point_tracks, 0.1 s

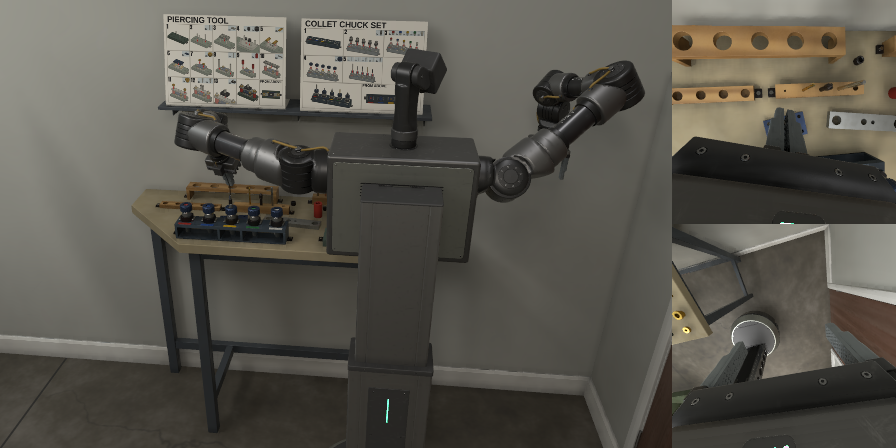R 640 -155 1924, -1 89 46, 100 6 -8, 110. L -379 -151 2210, 13 62 77, 94 18 -29, 3. Base. Camera 1032, 1 -89 -46
0: (547.3, 136.4, 1.869)
1: (519.3, 172.1, 1.930)
2: (562.0, 174.2, 1.919)
10: (220.0, 157.0, 2.117)
11: (231.9, 181.2, 2.206)
12: (226.2, 180.1, 2.213)
base: (0.000, 0.000, 0.000)

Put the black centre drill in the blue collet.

0: (547.3, 136.4, 1.869)
1: (519.4, 172.1, 1.929)
2: (562.0, 174.2, 1.919)
10: (211.1, 157.2, 2.063)
11: (223.4, 181.9, 2.153)
12: (218.3, 181.0, 2.159)
base: (0.000, 0.000, -0.001)
